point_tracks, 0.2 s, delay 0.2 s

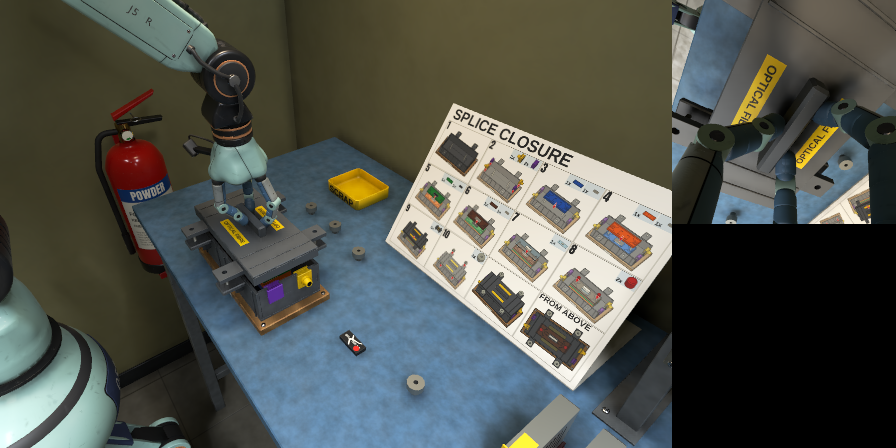R -153 -14 758, 2 78 62, 81 -38 46, 31, tips 0 -8 146, 26 17 147, -26 17 146. Base. Camera 581, -2 -80 -60
0: (235.7, 154.0, 0.683)
1: (233.2, 220.7, 0.746)
2: (259.5, 209.8, 0.769)
3: (0.000, -0.008, 0.146)
4: (0.026, 0.017, 0.147)
5: (-0.026, 0.017, 0.146)
base: (0.000, 0.000, 0.000)

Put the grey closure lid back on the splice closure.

0: (236.5, 159.7, 0.690)
1: (236.9, 224.0, 0.756)
2: (257.3, 215.4, 0.774)
3: (0.000, 0.007, 0.139)
4: (0.029, 0.008, 0.146)
5: (-0.029, 0.008, 0.146)
